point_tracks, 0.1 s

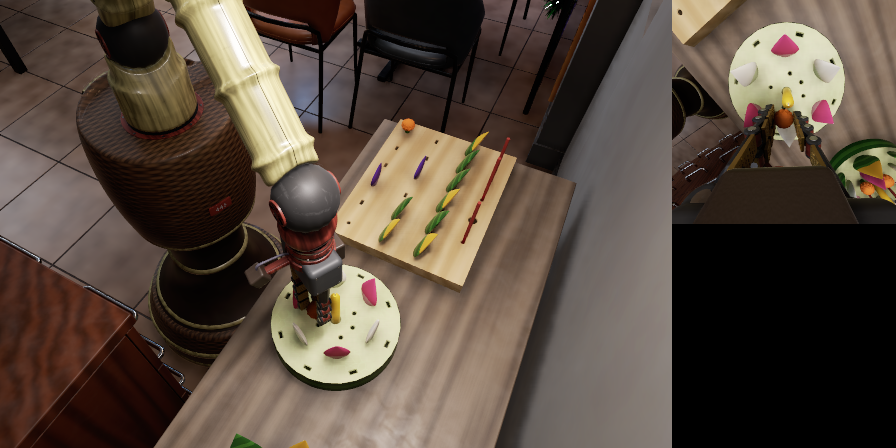R -32 135 791, 2 60 80, 53 68 -52, 30. Base. Camera 1640, -1 -60 -80
0: (311.5, 266.8, 0.694)
1: (308.0, 293.8, 0.803)
2: (323.2, 316.8, 0.778)
base: (0.000, 0.000, 0.000)

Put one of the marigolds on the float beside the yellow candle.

0: (311.8, 269.6, 0.703)
1: (308.4, 296.4, 0.812)
2: (323.3, 318.9, 0.786)
